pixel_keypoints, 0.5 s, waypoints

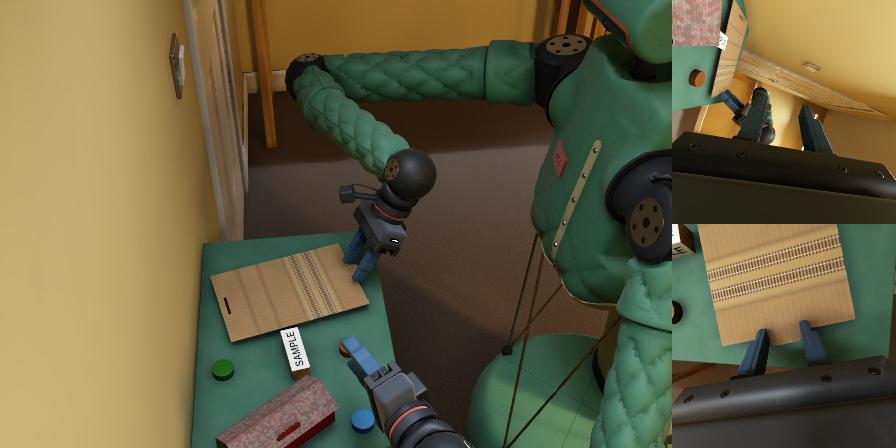R 34 77 1425, -44 78 45, -32 -60 73, 38. L 26 181 1076, -51 -55 66, -18 -69 -70, 40. Camera 1008, -3 -76 -65

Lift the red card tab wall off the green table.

R564443427540542433528516429 L568787499
